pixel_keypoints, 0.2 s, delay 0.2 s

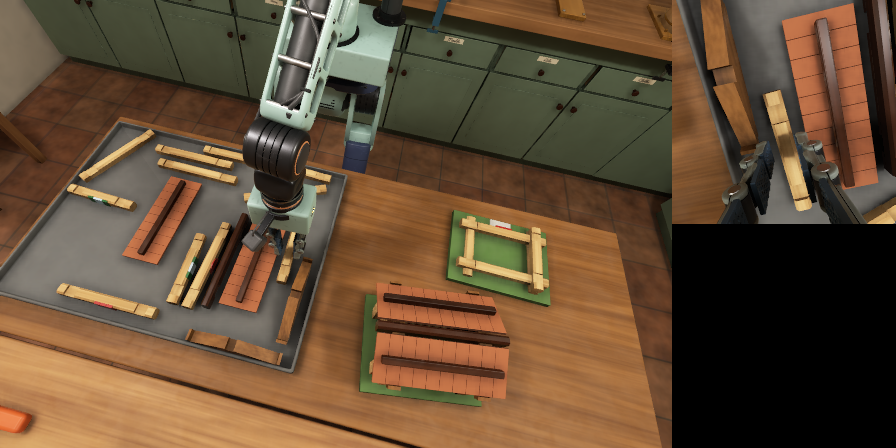R -95 46 663, -8 50 86, -98 -20 3, 26. Base. Camera 671, 8 -49 -87

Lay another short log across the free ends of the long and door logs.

R449496540463544534441537534 B500500500
